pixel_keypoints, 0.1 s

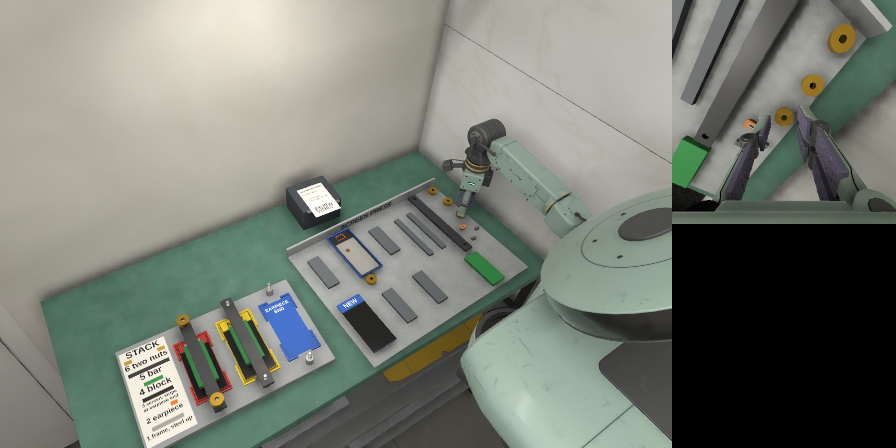R 360 -52 1390, -4 68 74, 33 -68 65, 34. Base. Camera 1021, 4 -68 -73

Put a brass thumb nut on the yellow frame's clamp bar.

R635431509623487508626468508 B500500500
